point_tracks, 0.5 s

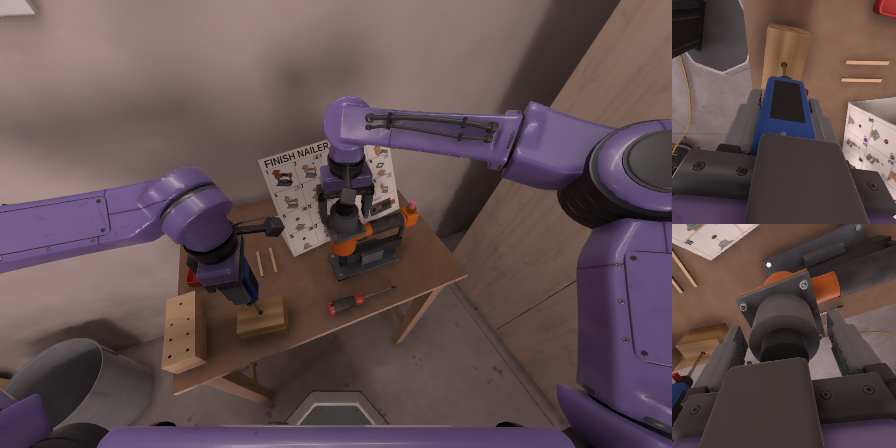R 19 -23 541, 0 66 75, 98 -15 13, 86. L -177 114 445, 0 65 76, -20 -74 64, 46. Base. Head 0 49. Camera 623, 0 -66 -76
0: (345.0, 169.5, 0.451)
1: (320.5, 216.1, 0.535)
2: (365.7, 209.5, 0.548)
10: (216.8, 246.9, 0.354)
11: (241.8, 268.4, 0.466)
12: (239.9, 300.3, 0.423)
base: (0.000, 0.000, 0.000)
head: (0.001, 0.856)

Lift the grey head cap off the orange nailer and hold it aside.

0: (344.9, 175.6, 0.461)
1: (320.7, 220.4, 0.544)
2: (365.2, 213.8, 0.558)
10: (228.1, 265.6, 0.391)
11: (248.6, 283.4, 0.500)
12: (247.7, 309.3, 0.464)
